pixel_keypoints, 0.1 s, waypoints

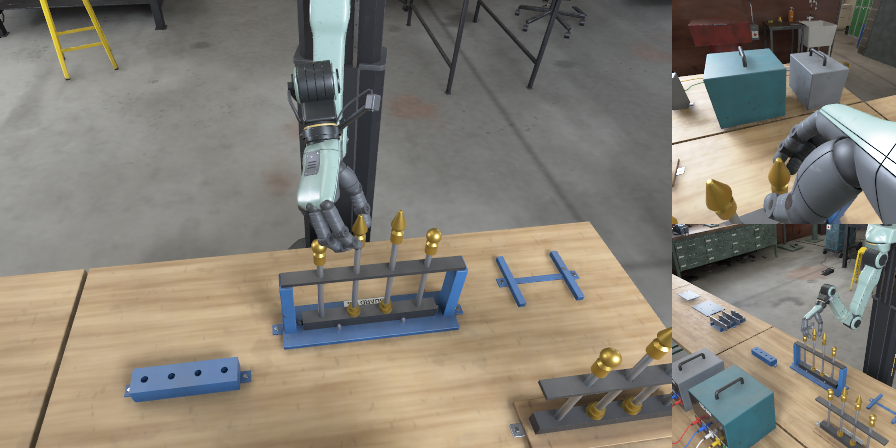R 37 12 812, 50 73 47, -47 68 -56, 35, tips 20 29 149, 31 83 150, 8 83 150, -13 48 79. Camera 881, 1 -70 -72

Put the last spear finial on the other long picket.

R476420497519483499504518495t500499500i500501500m500501500r500500500
